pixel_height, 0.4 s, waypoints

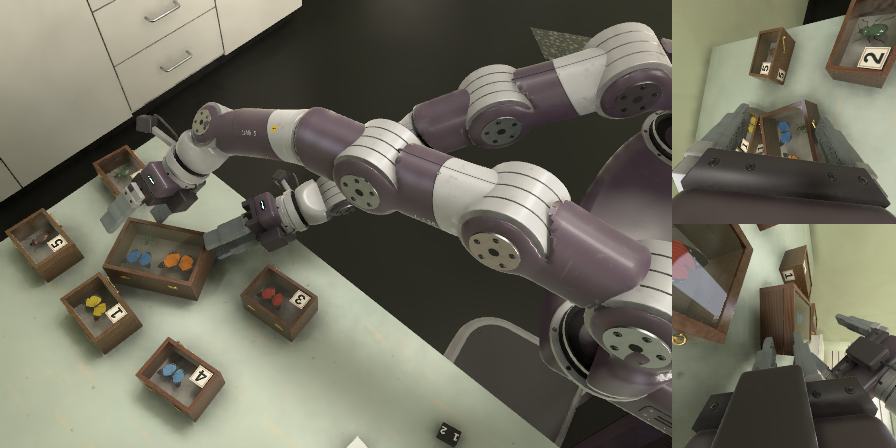R -183 793 484, -90 35 -24, -34 -94 -9, 28. L -309 748 506, -69 69 -23, 45 65 61, 94. Camera 839, 1 83 55, 100 -2 0

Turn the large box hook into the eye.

R222244045501500497540 L137202122501500502500
